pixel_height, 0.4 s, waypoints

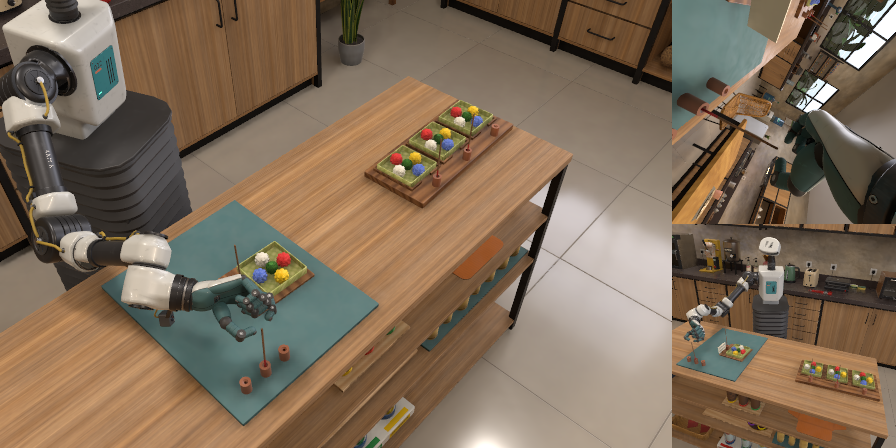R -129 925 666, 74 21 -64, 66 0 75, 14, tips 18 27 107, 17 67 108, 6 43 74, -10 40 66, -21 39 60. Base. Camera 1095, 0 71 71, 100 0 0

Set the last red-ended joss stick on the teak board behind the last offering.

R264333151500500500493t500505500i501495500m500500500r500500500l500500500 B500500500
